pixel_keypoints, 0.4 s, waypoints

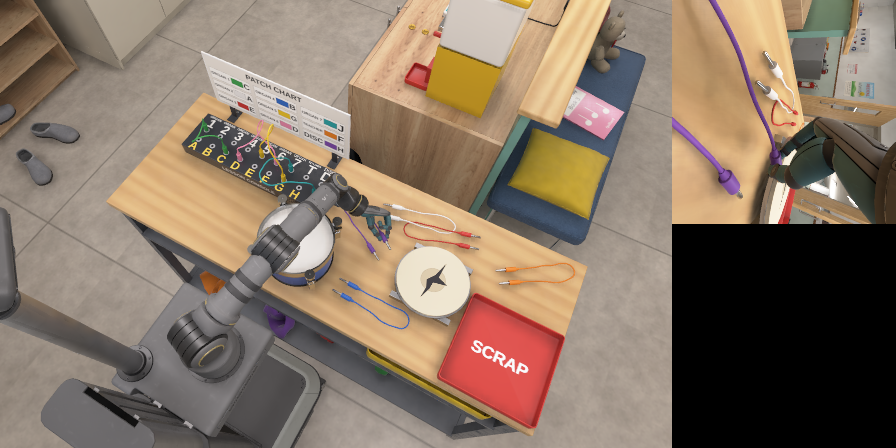R 139 36 1336, 26 91 32, 93 -32 16, 2, tips 13 28 104, 13 49 106, 6 37 53. Base. Camera 1259, 0 -45 -89

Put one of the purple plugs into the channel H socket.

R531441430546502426551498426t500511496i502487495m500501499
